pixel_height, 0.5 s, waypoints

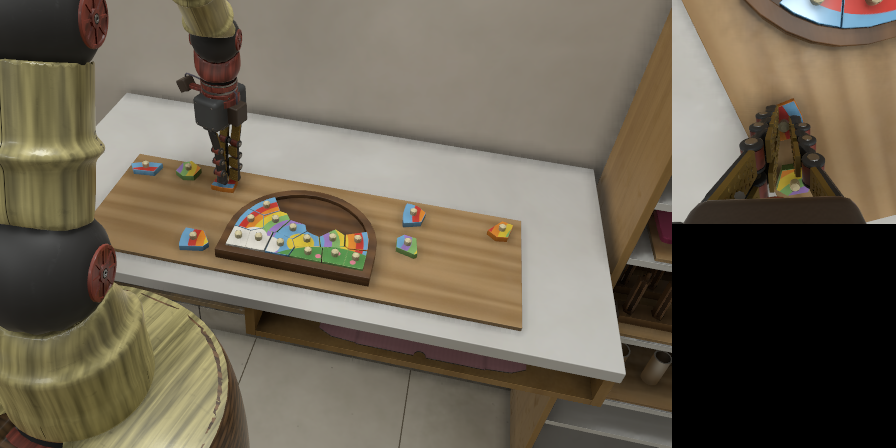R -173 751 978, 0 100 0, -50 0 -87, 11. Base. Camera 792, 4 67 75, 100 -5 0

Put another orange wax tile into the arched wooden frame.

R231155086500487500489 B500500500
